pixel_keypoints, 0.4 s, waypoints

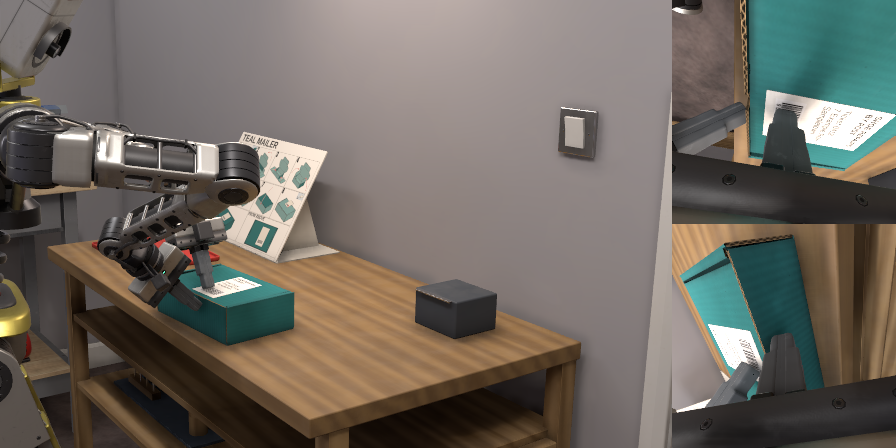R -271 151 1785, 56 60 58, -57 78 -26, 0. L -251 114 1836, 26 96 -12, 80 -14 59, 0. Base. Camera 1423, 1 -97 -23

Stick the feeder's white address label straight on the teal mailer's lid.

R318555489364603490357616490 L356484498374570498365572498 B500500500
